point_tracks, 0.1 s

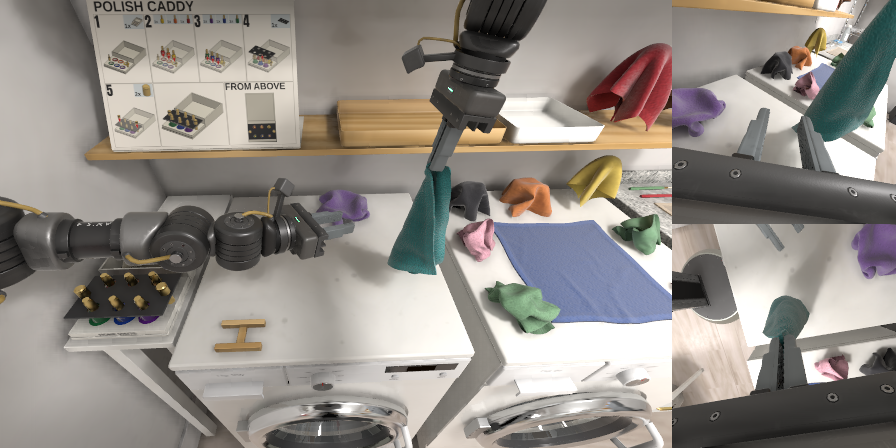R 163 -101 455, -15 75 64, -9 -66 75, 3. L 12 -4 570, 81 -15 57, 54 55 -63, 33. Base. Head -3 41. Camera 557, 0 -75 -66
0: (470.4, 80.4, 0.377)
1: (438.7, 163.9, 0.446)
2: (433.6, 156.8, 0.464)
10: (287.5, 230.9, 0.502)
11: (348.6, 228.7, 0.554)
12: (334.0, 214.3, 0.587)
base: (0.000, 0.000, 0.000)
head: (-0.052, 0.720)

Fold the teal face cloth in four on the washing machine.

0: (470.5, 80.4, 0.377)
1: (438.4, 163.4, 0.447)
2: (433.9, 157.1, 0.462)
head: (-0.051, 0.719)
